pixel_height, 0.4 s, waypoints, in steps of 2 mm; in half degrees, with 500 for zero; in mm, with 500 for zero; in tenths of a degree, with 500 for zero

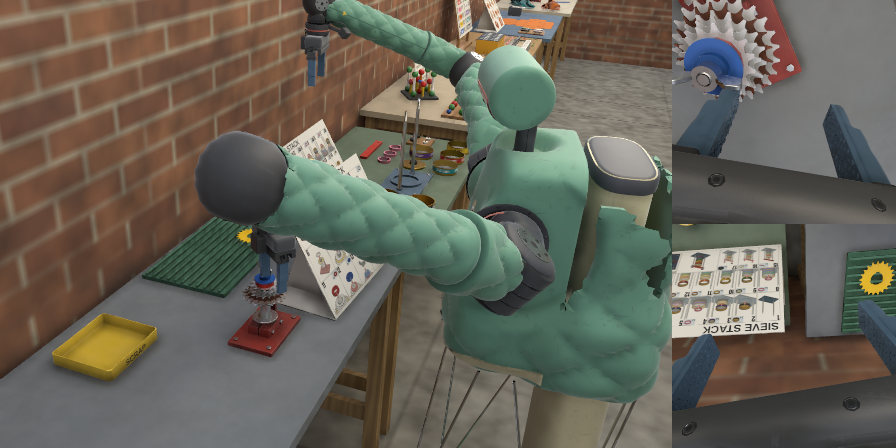R -37 477 1935, 0 100 0, -20 0 -98, 110. L -104 739 1237, 0 100 0, 53 0 -85, 67. Base. Camera 1738, 2 44 90, 100 -4 0

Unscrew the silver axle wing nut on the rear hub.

R315076630 L284270499499492499499 B500500500
